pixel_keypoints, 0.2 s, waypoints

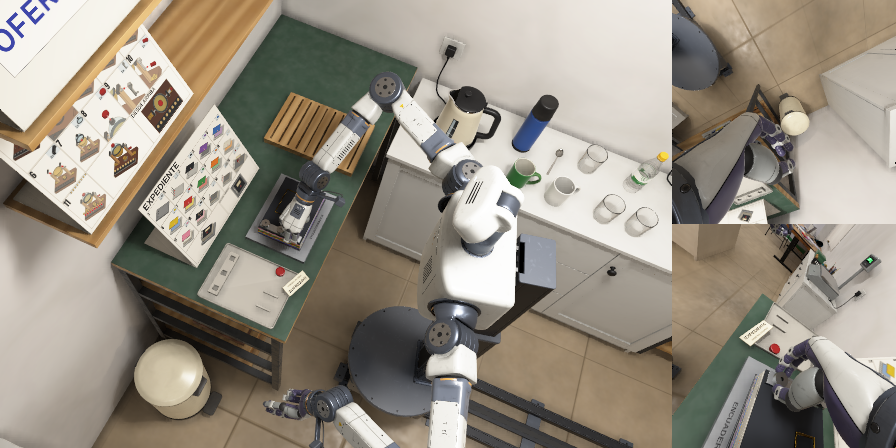R -125 33 1787, -13 46 88, -49 75 -46, 17, tips 15 32 124, 23 63 125, 6 64 125, -10 43 56, -22 42 51. L -172 474 1480, -96 -7 28, -21 -48 -85, 10, tips 15 -34 124, 24 -59 125, 7 -60 125, -10 -40 66, -21 -39 59. Camera 1703, 10 -45 -89

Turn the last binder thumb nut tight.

R463489501463512499458518503t502511497i499494498m500492497r500500500l500500500 L477780500432766497435771502i500500500m500499500r500500499l500500500
